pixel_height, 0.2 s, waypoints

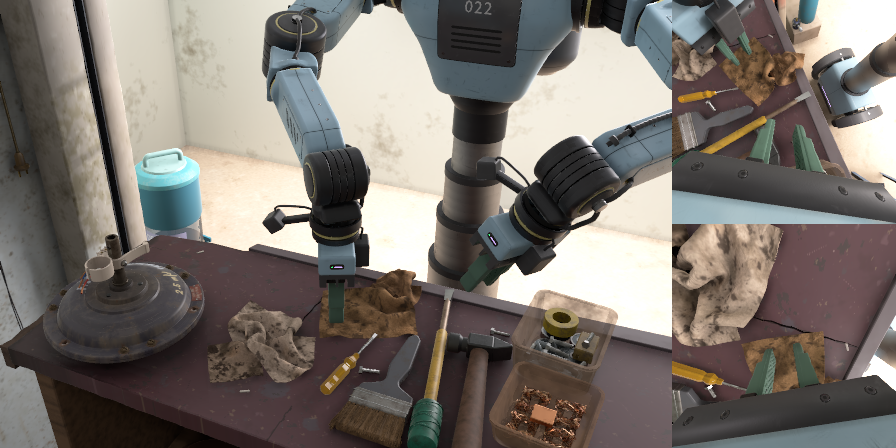R -3 621 797, 0 100 -1, -3 1 100, 26. L 187 541 753, -37 88 31, 82 14 56, 26. Camera 635, 0 52 86, 100 1 0

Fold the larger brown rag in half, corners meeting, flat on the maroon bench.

R316298011500517500501 L479277094
